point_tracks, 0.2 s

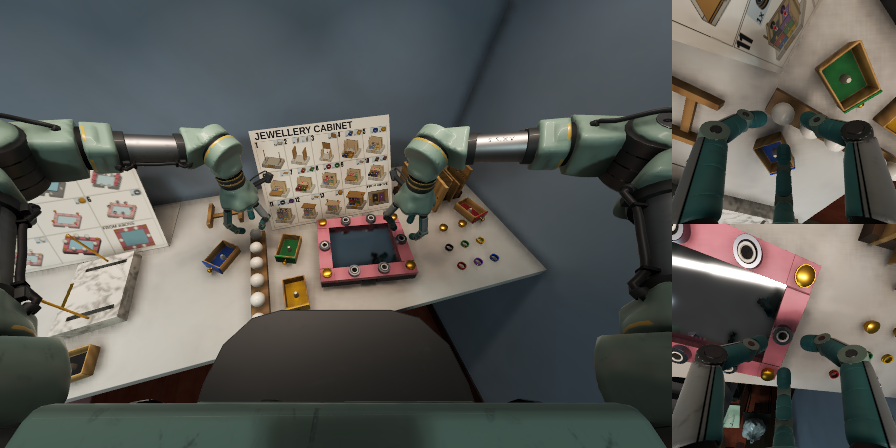R 190 8 611, 4 62 78, 100 4 -8, 43, tips 0 -29 147, 26 15 147, -26 15 147. L -242 -1 641, 0 64 77, 97 20 -17, 44, tips 0 30 146, 26 -15 147, -26 -15 147. Base. Head 0 50. Camera 1380, 0 -64 -77
0: (415.2, 193.9, 0.518)
1: (393.0, 225.4, 0.614)
2: (416.7, 226.3, 0.609)
3: (0.000, -0.029, 0.147)
4: (0.026, 0.015, 0.147)
5: (-0.026, 0.015, 0.147)
10: (236.3, 191.0, 0.549)
11: (260.7, 224.8, 0.635)
12: (240.5, 220.3, 0.646)
13: (0.000, 0.030, 0.146)
14: (0.026, -0.015, 0.147)
15: (-0.026, -0.015, 0.147)
base: (0.000, 0.000, 0.000)
head: (-0.001, 0.873)

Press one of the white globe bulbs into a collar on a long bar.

0: (415.2, 193.9, 0.518)
1: (392.9, 225.4, 0.614)
2: (416.7, 226.3, 0.609)
4: (0.026, 0.014, 0.147)
10: (238.1, 195.0, 0.559)
11: (261.8, 227.7, 0.646)
12: (241.9, 223.2, 0.656)
14: (0.027, -0.016, 0.147)
head: (-0.004, 0.872)
